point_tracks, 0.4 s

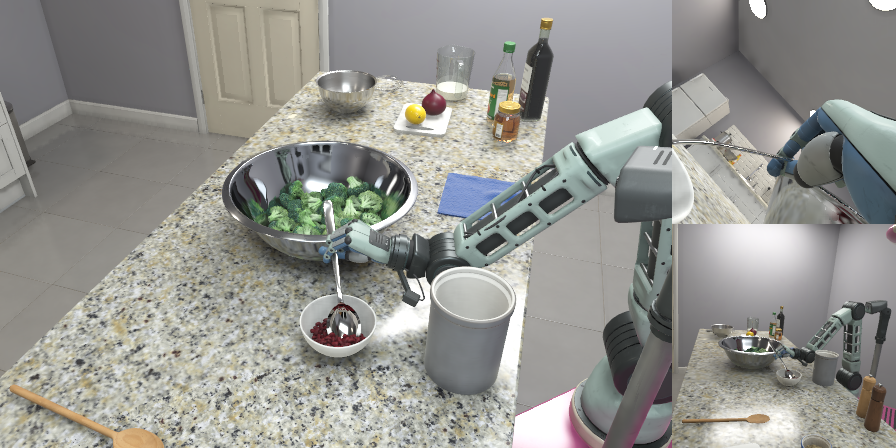R -22 54 1007, -87 26 42, -48 -66 -58, 0, tips 9 47 97, 17 29 96, 6 38 52, -9 36 47, -18 35 43. Camera 732, -1 -82 -57
0: (384.5, 236.5, 0.957)
1: (325.1, 257.4, 1.013)
2: (319.5, 250.2, 1.001)
3: (0.009, 0.047, 0.097)
4: (0.017, 0.029, 0.096)
5: (0.006, 0.038, 0.052)
6: (-0.009, 0.036, 0.047)
7: (-0.018, 0.035, 0.043)

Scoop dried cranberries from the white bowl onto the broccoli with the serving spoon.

0: (382.1, 219.3, 0.965)
1: (322.9, 247.3, 1.011)
2: (317.3, 238.5, 1.003)
3: (0.019, 0.064, 0.086)
4: (0.019, 0.019, 0.089)
5: (0.006, 0.037, 0.053)
6: (-0.009, 0.035, 0.048)
